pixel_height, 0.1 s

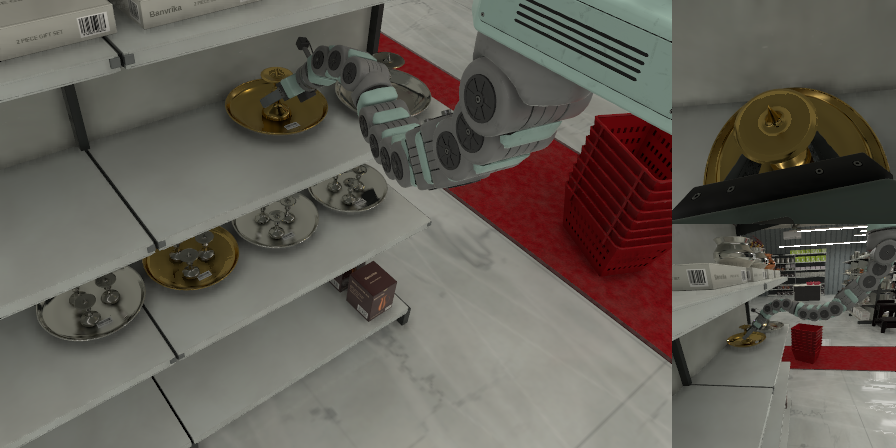R -94 834 1356, -56 69 47, 65 0 76, 61. Base. Camera 882, 5 69 73, 100 -8 0

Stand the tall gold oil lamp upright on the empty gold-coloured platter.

R274096049500500500516 B500500500
